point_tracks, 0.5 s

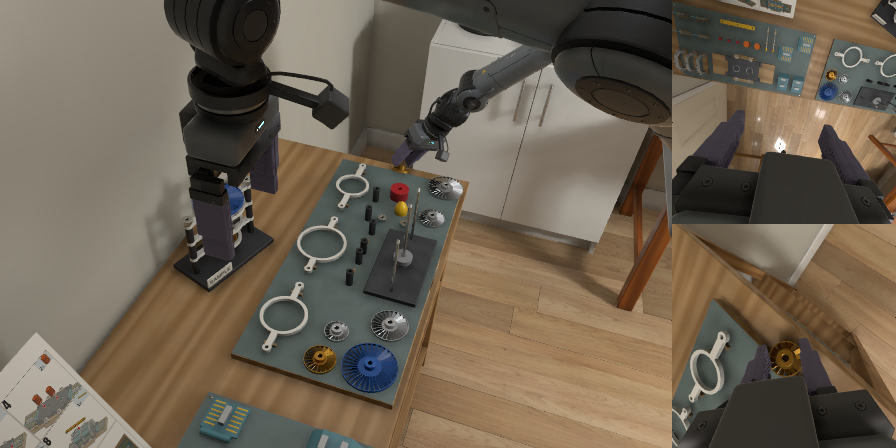R 179 -171 1672, -51 52 68, 79 -1 61, 38. L -93 -13 625, -3 73 68, 33 -63 70, 94. Base. Camera 1042, 3 -73 -68
0: (429.8, 130.8, 1.590)
1: (394.1, 158.2, 1.654)
2: (410.1, 159.3, 1.690)
10: (231.7, 106.6, 0.543)
11: (264.8, 176.8, 0.665)
12: (215.4, 248.1, 0.585)
base: (0.000, 0.000, 0.000)

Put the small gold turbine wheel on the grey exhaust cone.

0: (428.8, 133.5, 1.592)
1: (398.4, 161.0, 1.668)
2: (404.0, 161.4, 1.680)
10: (231.6, 106.6, 0.544)
11: (264.7, 176.7, 0.665)
12: (215.4, 247.9, 0.585)
